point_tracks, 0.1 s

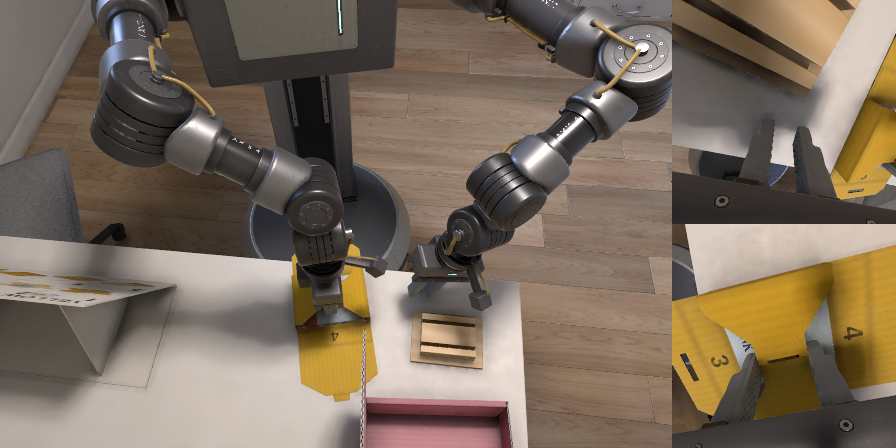R -12 127 949, 6 51 86, 10 85 -52, 41. L 150 115 948, -29 53 80, -95 -4 -32, 19. Base. Camera 905, -5 -51 -86
0: (323.1, 264.4, 0.846)
1: (326.5, 279.0, 0.965)
2: (329.9, 311.0, 0.933)
10: (451.5, 255.5, 0.853)
11: (410.1, 288.1, 0.942)
12: (429.7, 288.1, 0.955)
base: (0.000, 0.000, 0.000)

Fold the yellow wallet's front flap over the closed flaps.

0: (323.2, 264.3, 0.845)
1: (327.0, 280.1, 0.962)
2: (329.5, 309.6, 0.933)
10: (451.6, 255.5, 0.853)
11: (410.0, 288.2, 0.942)
12: (429.7, 288.1, 0.955)
